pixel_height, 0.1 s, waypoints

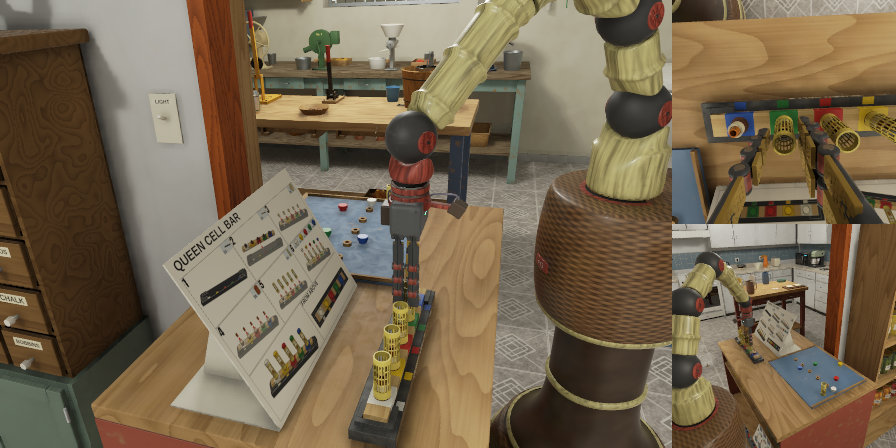R 111 492 788, 0 100 0, -31 0 -95, 34. Base. Camera 595, -2 42 91, 100 4 0

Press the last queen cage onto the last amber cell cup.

R408263150501500501500 B500500500
